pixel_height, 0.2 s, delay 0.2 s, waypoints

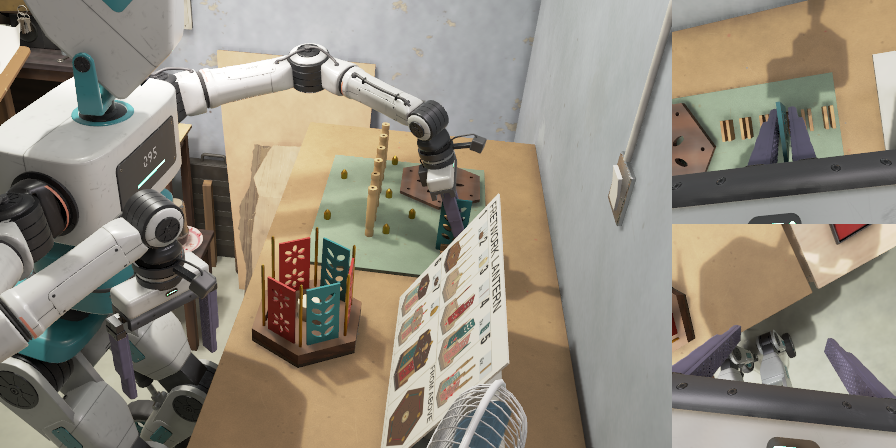R -211 800 795, 0 100 0, -71 0 -70, 128. L 290 874 1286, 35 94 0, -15 6 -99, 15. Base. Camera 948, 2 56 83, 100 -4 0

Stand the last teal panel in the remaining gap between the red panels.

R170363147 L457226074500501501485 B500500500
